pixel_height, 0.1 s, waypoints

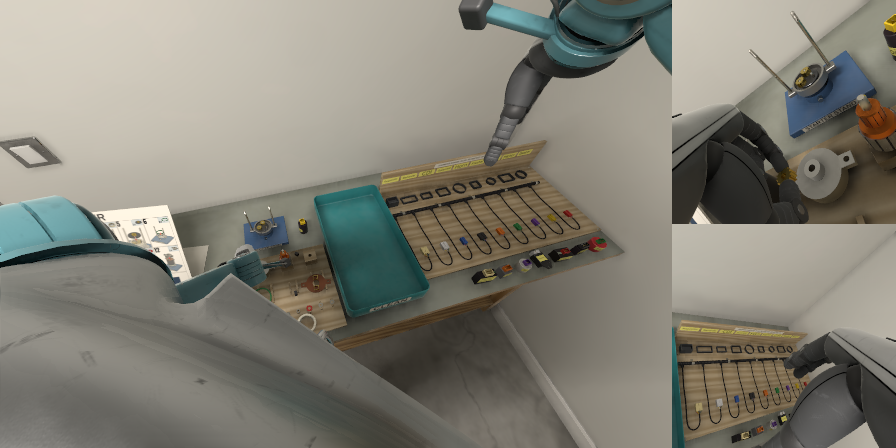R 225 203 310, 0 100 0, 55 0 84, 96, tips 15 -12 123, 21 106 124, 4 106 125. L -242 696 362, -3 100 3, 55 4 -84, 3, tips 18 -33 106, 19 -59 108, 7 -44 65. Base. Camera 780, 0 79 61, 100 0 0

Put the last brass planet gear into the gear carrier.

R502132577 L255234131500534500498t500499499i501504498m500500500 B500500500
